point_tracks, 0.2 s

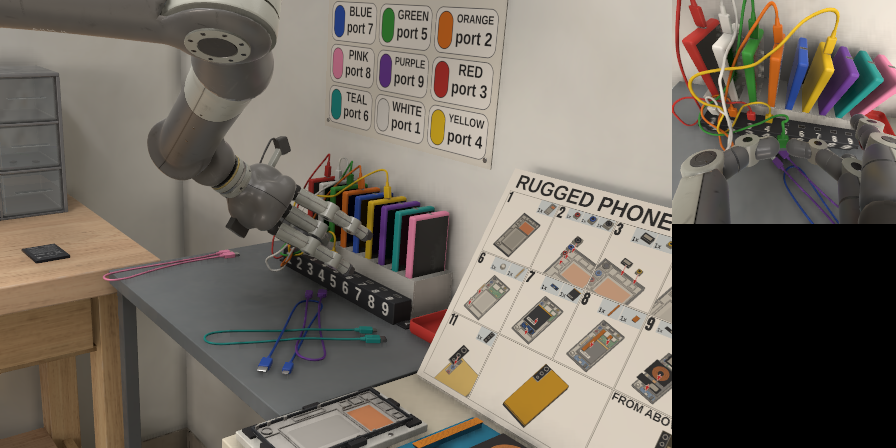R -36 24 1222, 62 49 61, 64 14 -76, 7, tips 0 -18 158, 30 95 176, 0 13 160, -30 95 176. Base. Camera 473, 4 -96 -29
0: (262.0, 200.0, 1.149)
1: (307.5, 236.8, 1.232)
2: (317.9, 239.4, 1.211)
3: (0.000, -0.018, 0.158)
4: (0.030, 0.095, 0.176)
5: (0.000, 0.013, 0.160)
6: (-0.030, 0.095, 0.176)
base: (0.000, 0.000, 0.000)

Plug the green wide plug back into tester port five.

0: (262.7, 206.2, 1.160)
1: (316.5, 236.2, 1.236)
2: (323.2, 238.4, 1.220)
3: (0.000, -0.006, 0.152)
5: (0.000, -0.005, 0.150)
